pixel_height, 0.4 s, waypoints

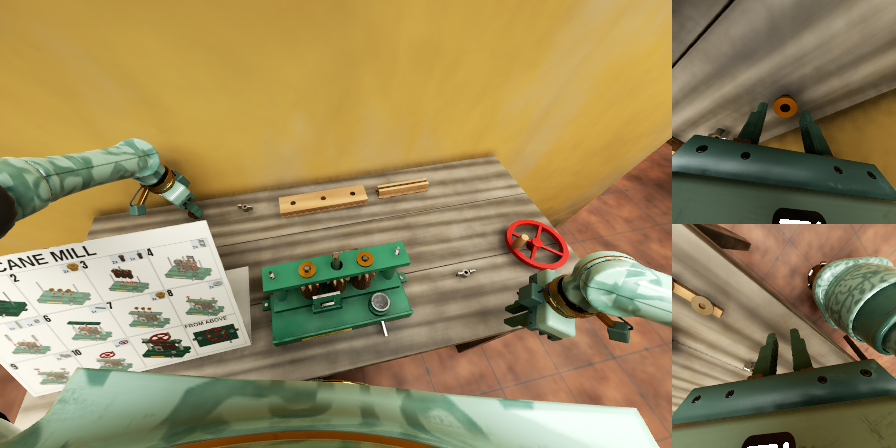R 372 564 154, -13 99 5, -42 -1 -91, 19. L -409 585 458, 9 99 14, -84 -1 55, 46. Base. Camera 621, 0 82 57, 100 0 0

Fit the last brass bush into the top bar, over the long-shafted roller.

R512315058 L192209027500500500460 B500500500
